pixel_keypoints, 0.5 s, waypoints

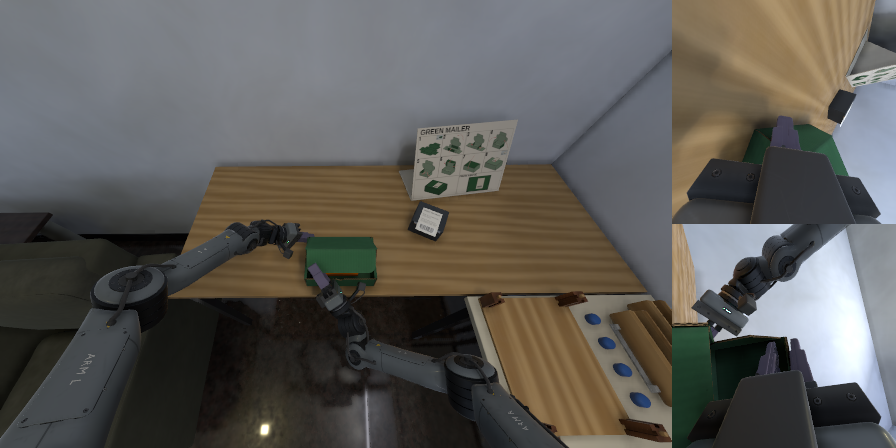R -65 131 675, -55 -84 -3, -1 4 -100, 20. L -96 54 866, 74 11 66, 58 -60 -55, 0. Base. Head 0 57. Camera 797, 0 -54 -84

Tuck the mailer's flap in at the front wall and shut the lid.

R499612502478561524477565506 L447516499 B500500500 E501500
